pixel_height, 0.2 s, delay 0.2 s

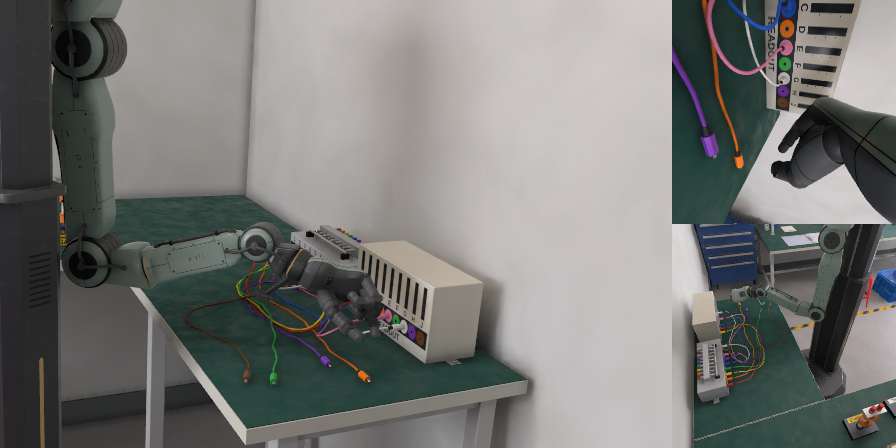R 101 579 1420, 50 54 -68, 82 -4 57, 6, tips 19 38 149, 21 74 150, 8 52 89, -13 48 80. Base. Camera 663, 2 26 97, 100 -8 0

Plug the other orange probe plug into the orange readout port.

R363351051498518499499i500500500m500500499r500500499 B500500500
